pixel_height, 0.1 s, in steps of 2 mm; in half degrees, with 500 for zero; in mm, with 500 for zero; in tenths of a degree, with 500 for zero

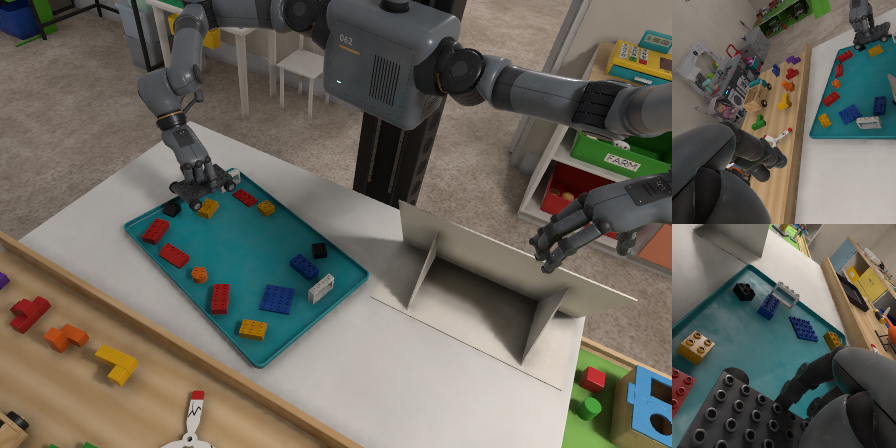R -262 747 825, 1 100 -2, 63 -2 -78, 37, tips 17 10 124, 27 83 125, 6 45 64, -14 43 56. L 371 446 405, 0 100 1, 100 0 4, 96, tips 17 13 122, 29 -106 123, 6 -107 125, -18 -107 121. Base. Camera 1607, 6 72 69, 100 -8 0

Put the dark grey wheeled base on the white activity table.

R185170429501500500485t504528495i498472494m500499501r500499501 L582246581
